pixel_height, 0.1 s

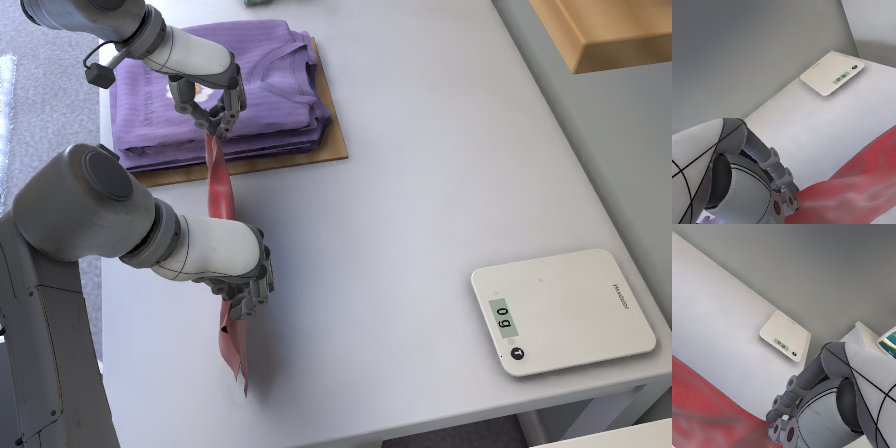R -102 666 393, 0 100 0, 99 0 17, 0, tips 18 45 133, 25 57 136, 4 54 135, -11 52 132. L -150 665 641, 0 100 0, -99 0 -17, 0, tips 19 -49 132, 24 -60 135, 7 -56 134, -11 -54 131. Base. Camera 868, 1 81 59, 100 -2 0

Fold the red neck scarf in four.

R243291197500500500500t505537479i494475488m501488494 L220126199501499499500t504468481i497522489m499509495
